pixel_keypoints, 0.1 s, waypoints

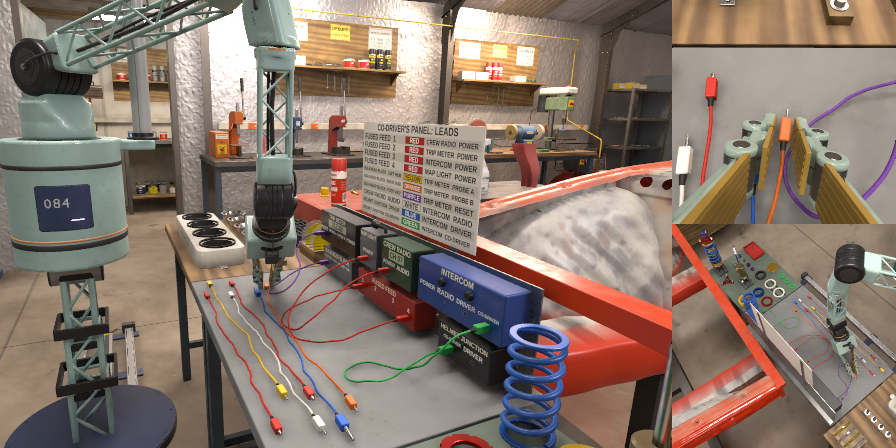R -194 156 1313, -16 62 77, 97 -4 24, 19. Camera 483, 1 -97 -23

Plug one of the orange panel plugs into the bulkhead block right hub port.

R432546501424584501435582500
